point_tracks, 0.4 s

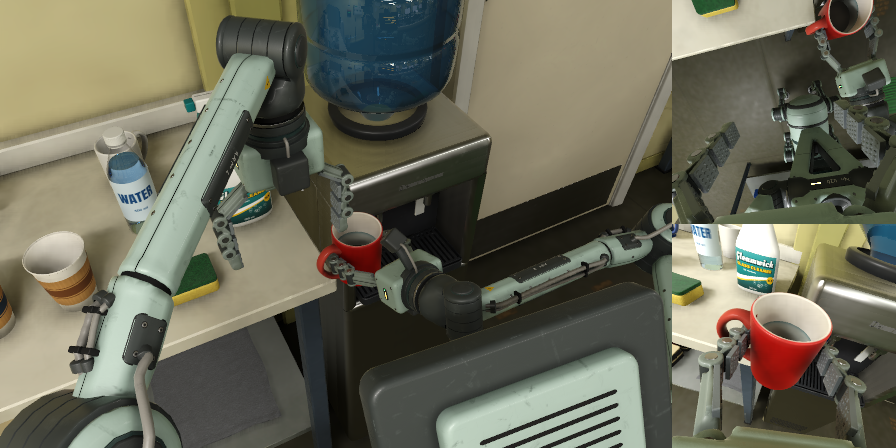R 35 40 901, -50 -29 82, 84 -41 37, 77. L -54 23 654, 3 71 71, 90 -32 28, 116. Camera 1587, -3 -71 -71
0: (402.3, 275.3, 0.803)
1: (331.7, 261.2, 0.883)
2: (381.7, 235.3, 0.919)
10: (277.1, 161.4, 0.569)
11: (341.0, 223.9, 0.673)
12: (231.9, 263.1, 0.635)

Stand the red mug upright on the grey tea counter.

0: (345.6, 258.1, 0.806)
1: (278.5, 248.5, 0.880)
2: (320.7, 223.2, 0.916)
10: (277.2, 161.4, 0.569)
11: (341.1, 223.9, 0.673)
12: (232.0, 263.2, 0.635)
